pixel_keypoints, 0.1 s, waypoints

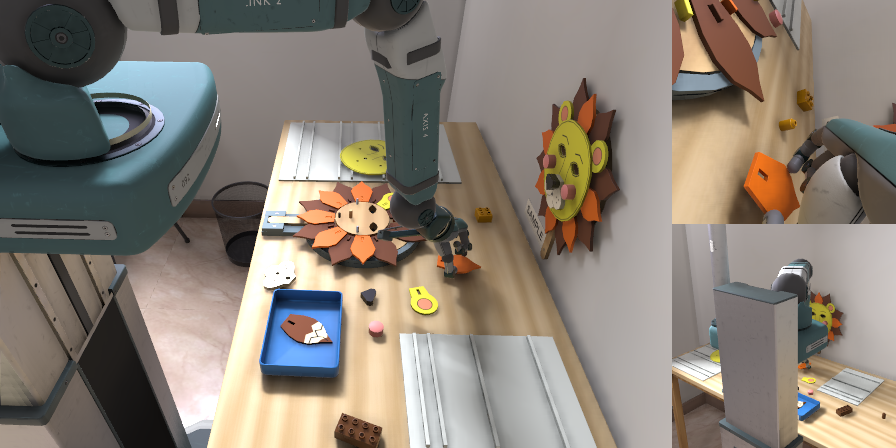R 250 83 973, 36 84 40, 52 -54 66, 28, tips 16 18 107, 16 76 108, 6 45 65. Base. Camera 695, 0 -78 -62

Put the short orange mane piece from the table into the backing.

R607480493620563499626549489t501510498i501490497m500500498 B500500500
